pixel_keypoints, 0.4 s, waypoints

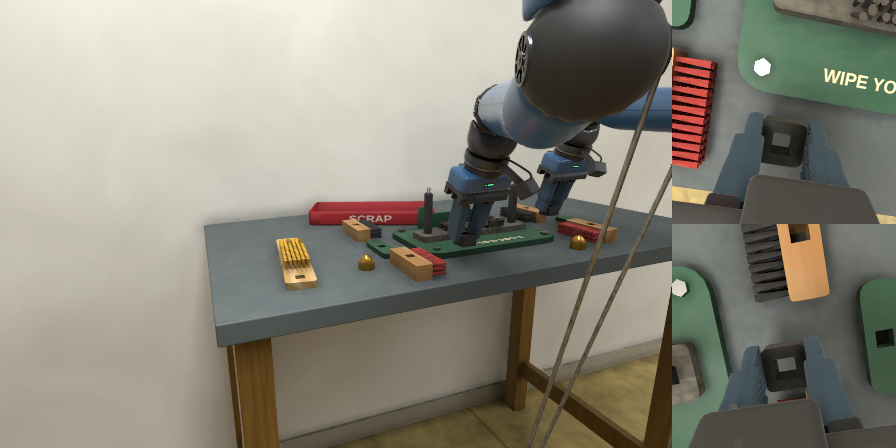R 492 -46 956, -8 83 54, 95 -11 30, 31. L 232 13 746, -8 83 55, 95 -11 30, 31. Base. Camera 1083, -3 -97 -25

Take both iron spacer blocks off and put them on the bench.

R729420509699491506721487511 L644452508642535510610542504 B500500500
